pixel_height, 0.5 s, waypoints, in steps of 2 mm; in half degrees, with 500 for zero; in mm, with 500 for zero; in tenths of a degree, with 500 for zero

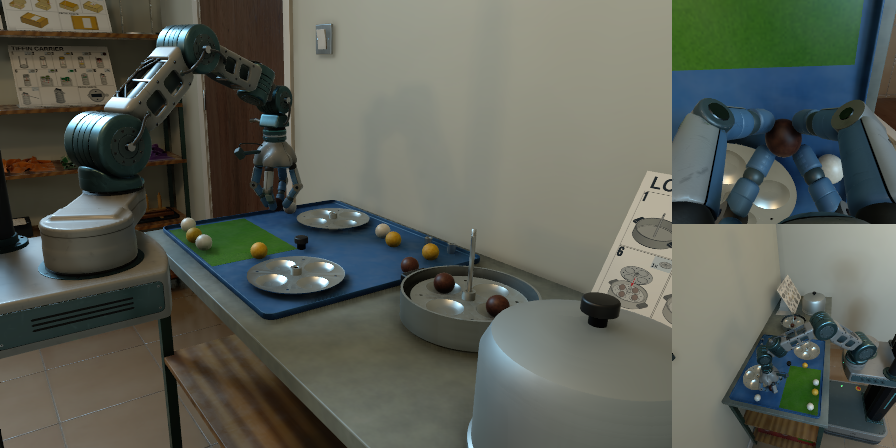R -154 362 1389, 0 100 0, 23 0 97, 32, tips 0 -25 157, 24 0 157, 0 25 157, -26 0 157. Base. Camera 1243, 0 29 96, 100 -1 0

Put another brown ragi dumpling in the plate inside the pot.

R302199455502501499484t500502499i495500498m500496498r504500498 B500500500
